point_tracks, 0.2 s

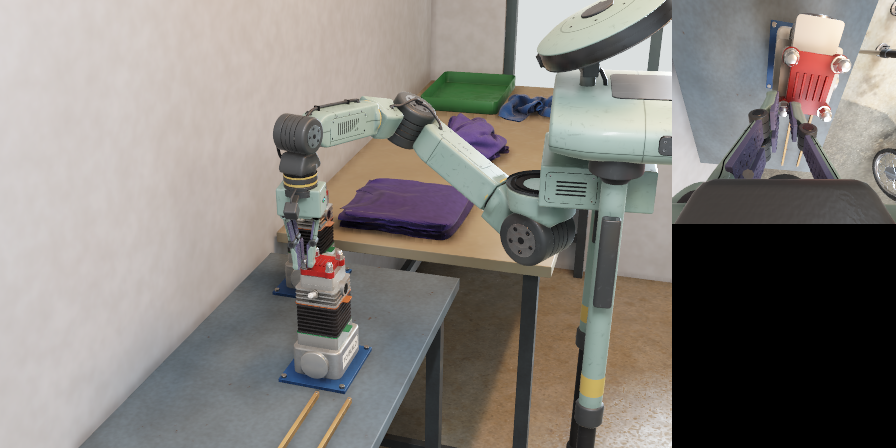R -59 63 1690, 3 92 40, 98 6 -21, 11. Base. Camera 992, -3 -91 -40
0: (300.6, 197.8, 1.642)
1: (295.8, 255.7, 1.693)
2: (311.7, 256.8, 1.687)
base: (0.000, 0.000, 0.000)

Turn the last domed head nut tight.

0: (300.6, 197.3, 1.641)
1: (291.6, 257.0, 1.686)
2: (315.7, 254.5, 1.693)
